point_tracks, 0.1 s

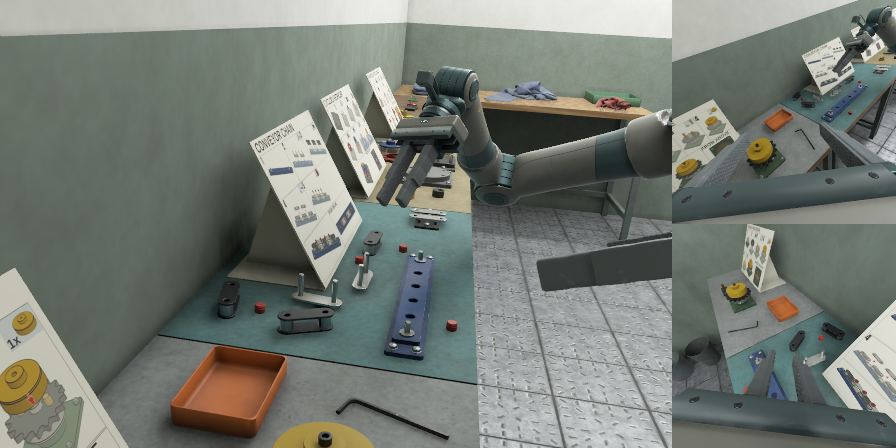R 97 -45 1036, -47 80 -37, -69 -8 72, 32. L 213 32 508, -69 19 70, 70 -7 71, 128. Base. Camera 488, 6 -94 -32
0: (422.6, 143.1, 1.081)
1: (404.5, 197.2, 1.018)
2: (381.2, 195.8, 1.055)
10: (763.5, 236.5, 0.425)
11: (625.3, 252.2, 0.561)
12: (552.6, 273.1, 0.456)
base: (0.000, 0.000, 0.000)

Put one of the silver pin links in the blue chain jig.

0: (396.4, 151.7, 1.066)
1: (381.9, 214.6, 1.020)
2: (358.1, 210.4, 1.054)
10: (763.5, 236.6, 0.425)
11: (625.3, 252.2, 0.561)
12: (552.6, 272.9, 0.456)
base: (0.000, 0.000, 0.001)
